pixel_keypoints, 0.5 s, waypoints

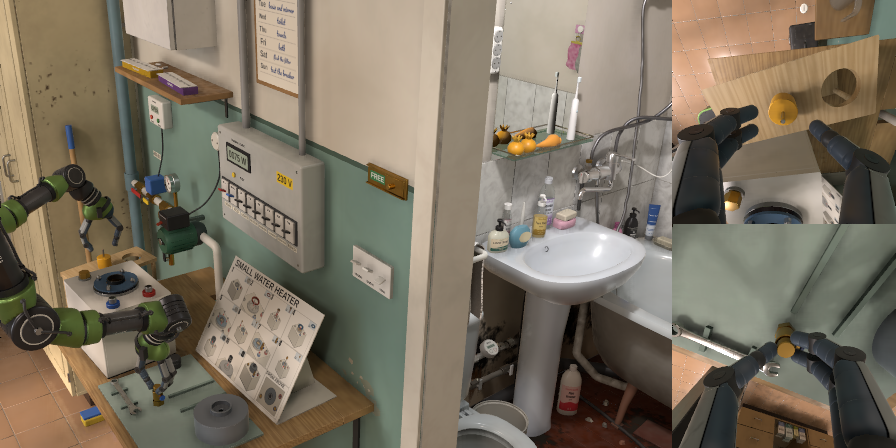R -460 412 1906, -1 92 40, 93 15 -33, 13, tips 0 -15 146, 12 16 147, -12 14 147. L -721 61 2299, -1 92 40, 91 -16 38, 56, tips 0 37 145, 12 -36 147, -12 -36 146. Base. Camera 1207, 1 -92 -40

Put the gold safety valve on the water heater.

R316678500317737499324739501t500513494i500492497m500490496 L263474500282525501253531499t500500500i500500499m500500500 B500500500
